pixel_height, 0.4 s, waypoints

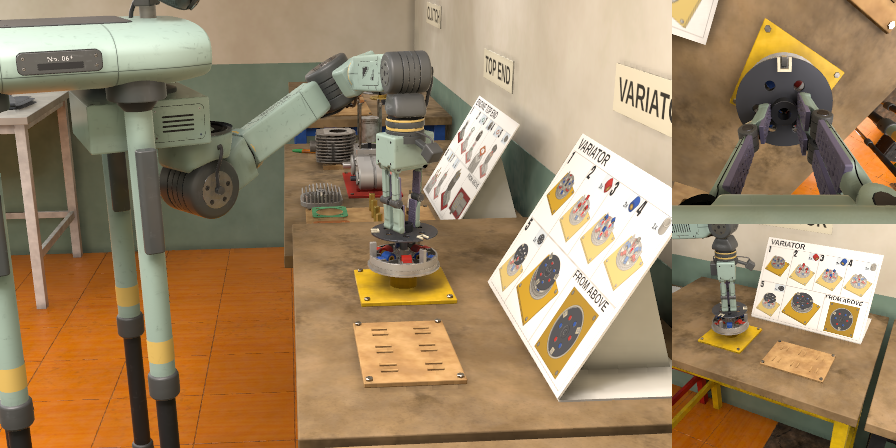R 110 427 1410, 0 100 0, -84 0 -55, 29. Base. Camera 555, 0 30 96, 100 1 0

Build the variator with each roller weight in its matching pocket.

R403226112500500500494 B500500500
